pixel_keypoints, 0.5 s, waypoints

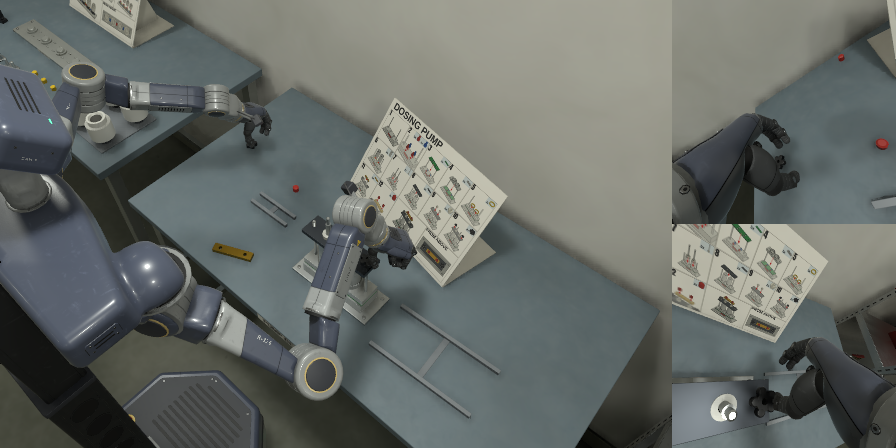R 112 84 1279, -13 64 76, 94 -15 29, 45, tips 12 22 123, 24 82 125, 7 83 125, -10 40 66, -21 39 59. L -224 -250 1625, 1 61 79, -53 68 -51, 44, tips 15 -17 124, 24 -76 125, 6 -76 125, -10 -40 66, -21 -39 60. Base. Camera 2123, 0 -61 -79

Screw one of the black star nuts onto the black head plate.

R550490515523546511556536516t503481501i500499500m500500500r500500500l500500499 L416320500416377502427360499t500500500i500500500m500500500r500500500l500500500 B500500500
